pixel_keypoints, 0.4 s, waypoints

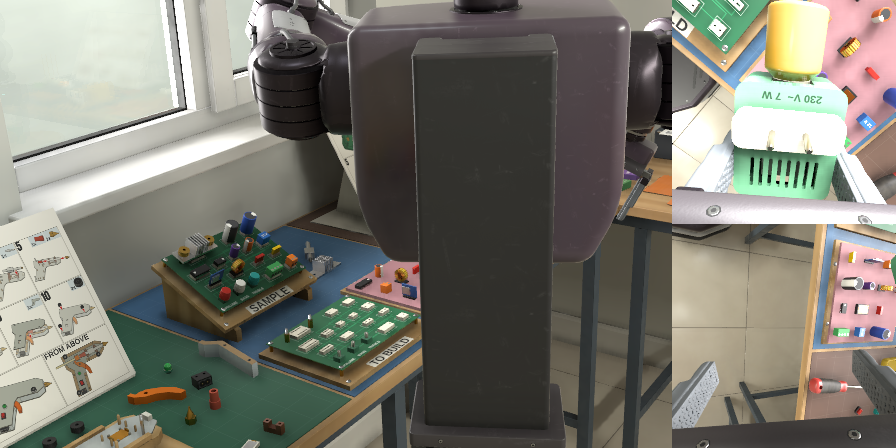R 423 -49 1521, -33 81 48, -83 -49 26, 110. L 192 -6 1595, 6 93 36, 1 -36 93, 66. Base. Camera 1478, -6 -93 -36

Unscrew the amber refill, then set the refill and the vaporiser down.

R787363501787483501718427501 L608394501607481498612504504 B533456532
